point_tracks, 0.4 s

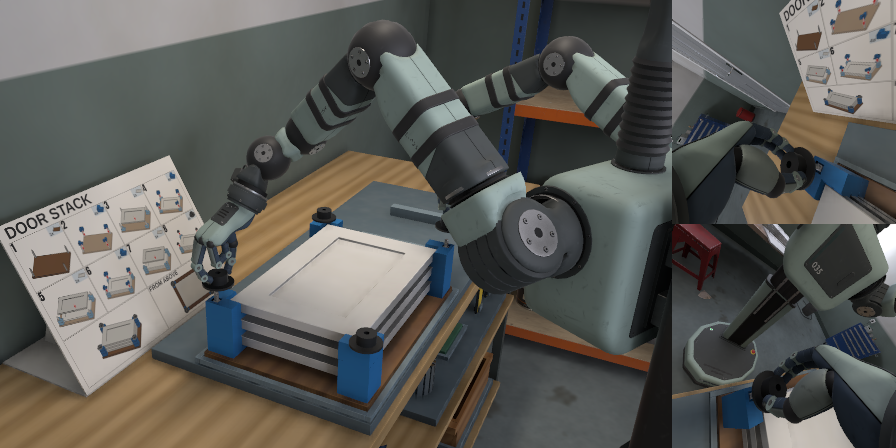R 220 -14 1325, -3 91 42, 19 42 -89, 25, tips 12 21 104, 21 58 105, 5 59 104, -8 36 47. L -192 77 1104, -2 92 40, 75 -25 61, 25, tips 13 -20 105, 19 -57 105, 5 -59 105, -9 -36 47. Base. Camera 716, 3 -91 -41
0: (455.3, 156.9, 1.275)
1: (445.2, 211.0, 1.345)
2: (453.1, 220.6, 1.305)
3: (0.012, 0.021, 0.104)
4: (0.021, 0.058, 0.105)
5: (0.005, 0.059, 0.104)
6: (-0.008, 0.036, 0.047)
10: (212.5, 201.4, 1.056)
11: (227.8, 266.6, 1.118)
12: (203.9, 274.7, 1.091)
13: (0.013, -0.020, 0.105)
14: (0.019, -0.057, 0.105)
15: (0.005, -0.059, 0.105)
16: (-0.009, -0.036, 0.047)
base: (0.000, 0.000, 0.000)

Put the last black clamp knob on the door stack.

0: (455.9, 156.8, 1.276)
1: (447.0, 212.4, 1.340)
2: (452.3, 218.8, 1.313)
3: (0.014, 0.034, 0.101)
4: (0.019, 0.052, 0.104)
5: (0.005, 0.053, 0.103)
6: (-0.008, 0.035, 0.047)
10: (213.5, 200.6, 1.058)
11: (224.8, 267.1, 1.115)
12: (209.0, 272.5, 1.096)
13: (0.013, -0.035, 0.100)
14: (0.018, -0.051, 0.104)
15: (0.005, -0.051, 0.102)
base: (0.000, 0.000, 0.001)
